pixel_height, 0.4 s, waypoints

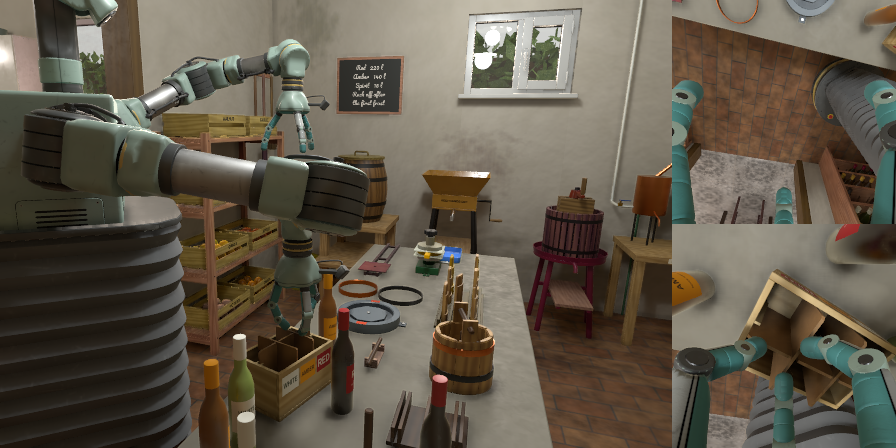R -71 401 858, 0 100 0, -58 0 -82, 34, tips 0 -26 147, 22 13 147, -21 12 147. L -121 63 1281, 0 100 0, 41 0 -91, 142, tips 0 82 147, 71 -41 147, -71 -41 147. Base. Camera 536, 0 22 98, 100 -2 0

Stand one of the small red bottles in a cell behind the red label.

R306289216500500500508t500497500i503502500m496502500 L292145475500500500500 B500500500
